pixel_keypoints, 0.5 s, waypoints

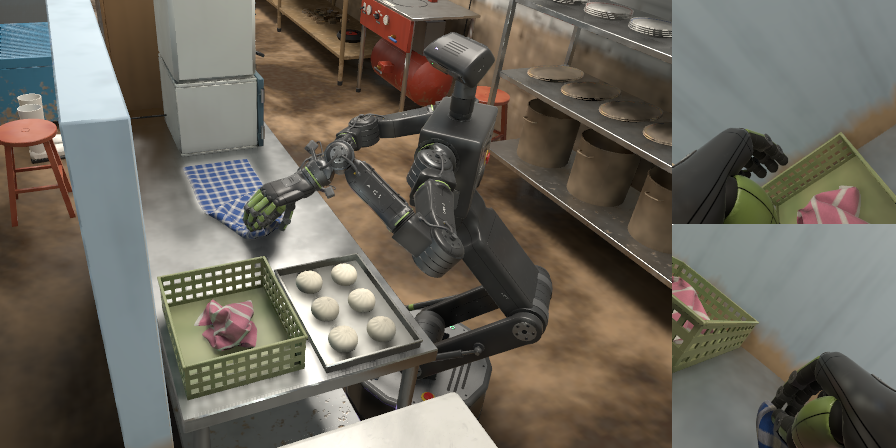R -203 3 1640, -47 86 18, -66 -21 -72, 0, tips 17 46 121, 22 58 125, 4 53 124, -13 51 122, -27 53 109. L -157 -1 1336, -37 84 40, 84 12 53, 68, tips 15 -5 124, 21 -88 125, 4 -88 125, -12 -88 121, -28 -90 109. Camera 1804, 7 -83 -55

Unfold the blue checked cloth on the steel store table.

R437458514416514503412511502t501511495i498487495m500497499r500500500l500500500 L447428500t500500500i500500500m500500500r500500500l500500500
